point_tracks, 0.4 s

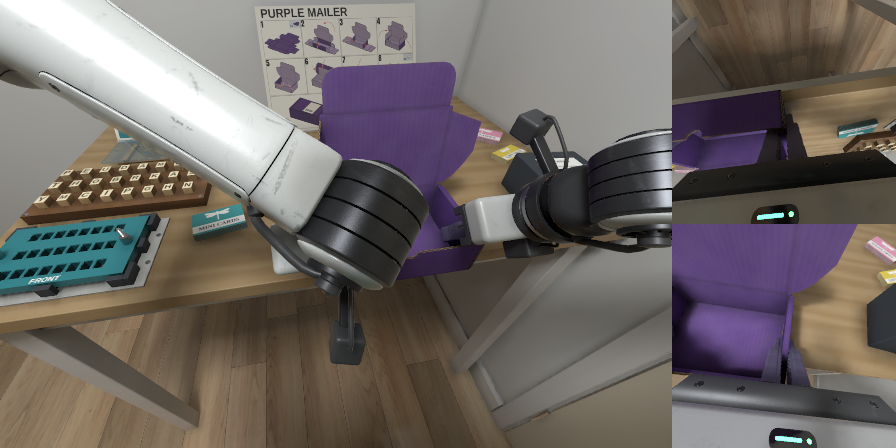R 194 15 445, -11 16 98, 98 -12 13, 9. L -13 40 414, -11 15 98, -98 13 -13, 9. Base. Head 4 44. Camera 343, 0 -72 -69
0: (506.1, 219.3, 0.327)
1: (444.7, 233.2, 0.443)
2: (461.1, 231.0, 0.447)
10: (335.2, 242.8, 0.296)
11: (317.2, 250.4, 0.412)
12: (336.0, 247.7, 0.416)
base: (0.000, 0.000, 0.000)
head: (0.068, 0.769)

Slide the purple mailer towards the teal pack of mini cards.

0: (504.7, 220.0, 0.329)
1: (446.4, 233.3, 0.446)
2: (457.6, 231.7, 0.448)
10: (334.2, 243.3, 0.299)
11: (316.8, 251.1, 0.415)
12: (334.4, 248.6, 0.419)
base: (0.058, 0.003, 0.102)
head: (0.070, 0.769)
